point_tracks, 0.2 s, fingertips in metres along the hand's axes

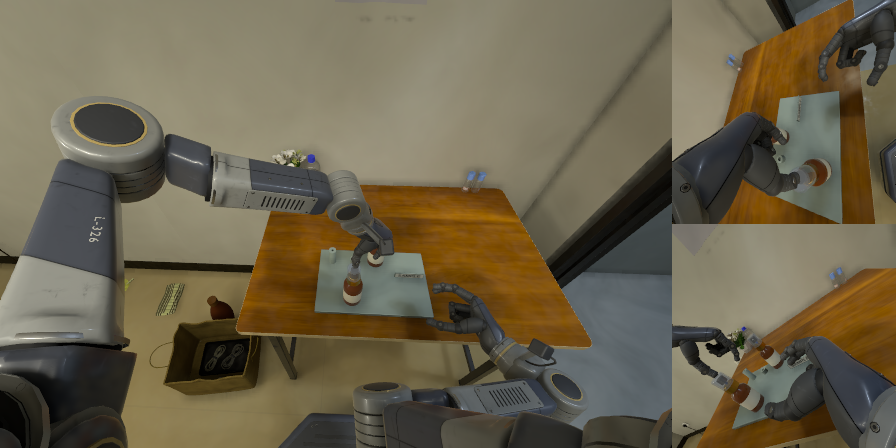R 227 184 597, -89 -10 44, 39 -68 62, 70, tips 15 4 125, 24 89 125, 6 89 125, -10 41 66, -21 39 60. L 75 84 630, -18 73 66, -82 26 -51, 31, tips 14 -14 124, 15 -76 126, 6 -44 74, -10 -40 66, -21 -39 60. Base. Camera 694, 0 -68 -74
0: (496.3, 317.8, 0.544)
1: (431.8, 322.2, 0.569)
2: (437.8, 287.6, 0.625)
3 thumb: (0.015, 0.004, 0.125)
4 index: (0.024, 0.089, 0.125)
5 middle: (0.006, 0.089, 0.125)
6 ring: (-0.010, 0.041, 0.066)
7 little: (-0.021, 0.039, 0.060)
10: (381.5, 221.6, 0.550)
11: (358.2, 261.7, 0.617)
12: (374.4, 254.7, 0.643)
13 thumb: (0.014, -0.014, 0.124)
14 index: (0.015, -0.076, 0.126)
15 middle: (0.006, -0.044, 0.074)
16 ring: (-0.010, -0.040, 0.066)
17 little: (-0.021, -0.039, 0.060)
base: (0.000, 0.000, 0.000)

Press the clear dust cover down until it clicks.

0: (496.1, 317.5, 0.545)
1: (431.7, 321.9, 0.571)
2: (437.7, 287.4, 0.627)
3 thumb: (0.015, 0.005, 0.125)
6 ring: (-0.010, 0.041, 0.065)
7 little: (-0.021, 0.039, 0.059)
10: (379.1, 225.9, 0.559)
11: (358.7, 263.9, 0.630)
12: (370.4, 258.8, 0.649)
13 thumb: (0.015, -0.017, 0.124)
14 index: (0.016, -0.075, 0.126)
